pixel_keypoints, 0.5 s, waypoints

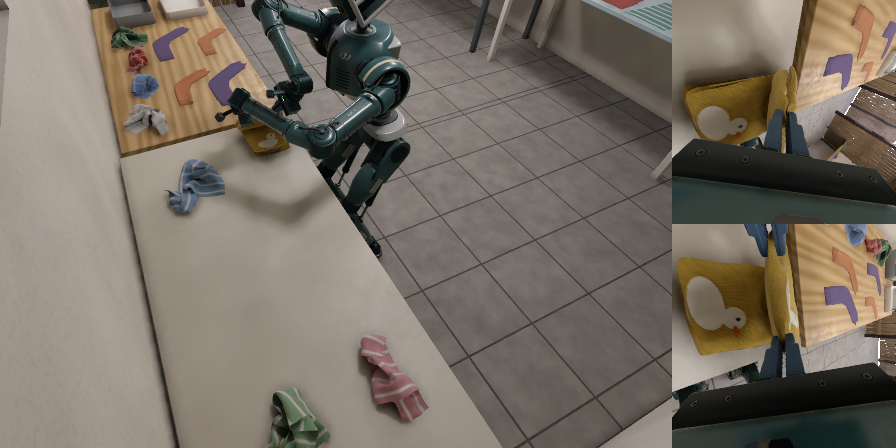R -224 -435 1513, -53 14 84, -40 -91 -10, 6. L -331 -398 1478, -13 -2 99, -24 -97 -5, 7. Base. Camera 1879, 1 -64 -77

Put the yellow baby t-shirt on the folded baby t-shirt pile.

R460328502445349500444343501 L412348500414355500415361500 B500500500
